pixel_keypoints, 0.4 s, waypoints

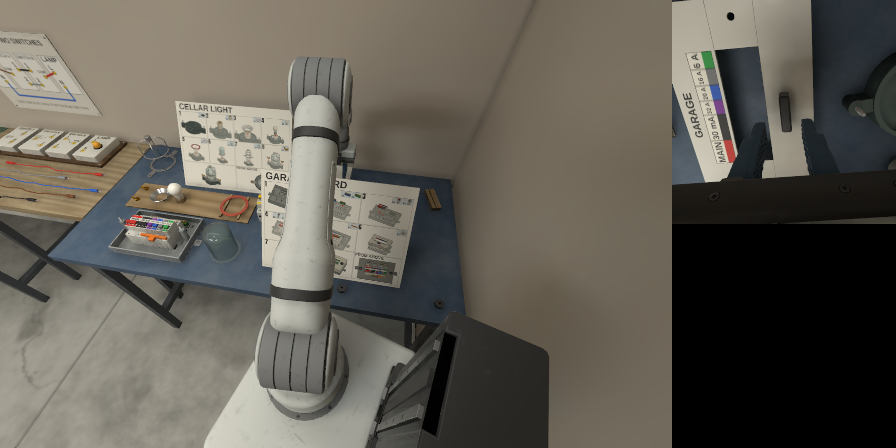R 7 -174 977, 0 62 78, 98 14 -11, 32. Base. Head -64 51. Camera 760, 0 -62 -78

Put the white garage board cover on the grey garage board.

R502398537 E500500
